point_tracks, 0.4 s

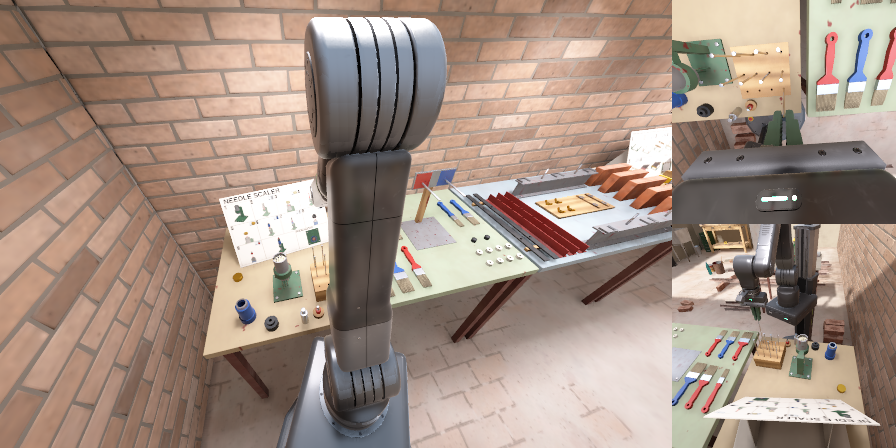R 38 79 715, 1 74 67, 97 -17 18, 5. Base. Camera 768, 0 -75 -66
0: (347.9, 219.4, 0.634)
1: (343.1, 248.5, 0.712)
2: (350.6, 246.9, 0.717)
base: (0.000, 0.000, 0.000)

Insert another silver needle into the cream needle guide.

0: (340.3, 191.8, 0.575)
1: (336.8, 226.8, 0.653)
2: (343.4, 225.6, 0.657)
